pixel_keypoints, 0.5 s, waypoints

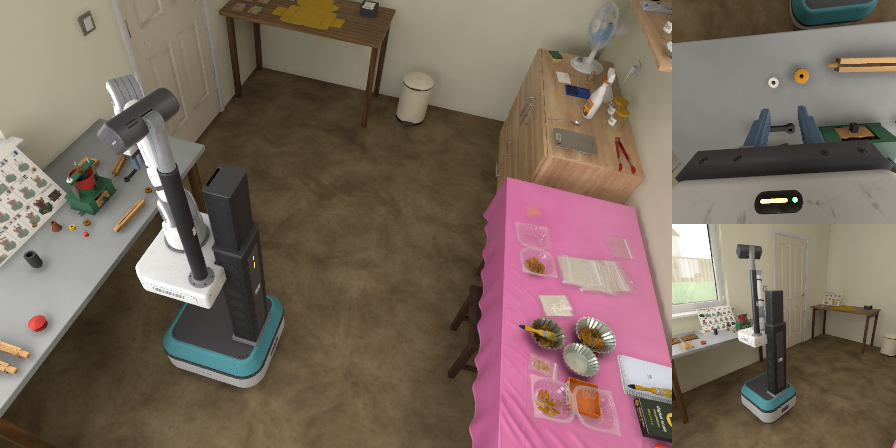R -852 -263 1850, -7 64 76, -27 72 -63, 36. Base. Camera 1441, 7 -64 -77

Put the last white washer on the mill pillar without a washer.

R309399548320424545313436546 B500500500
